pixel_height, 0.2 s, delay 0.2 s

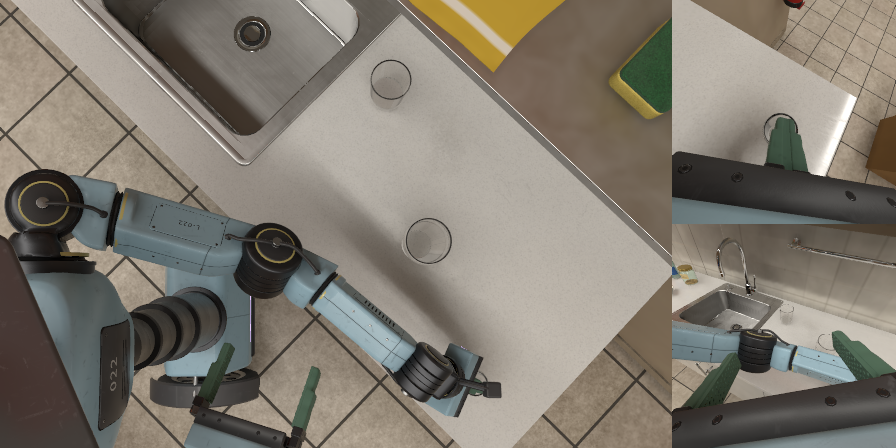R -85 698 -122, 30 42 86, 95 -25 -21, 110. L 261 1015 -215, 60 76 -27, -41 1 -91, 0. Camera 1112, 0 100 8, 100 0 0

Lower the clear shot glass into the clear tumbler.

R268365414 L478384071500500500500
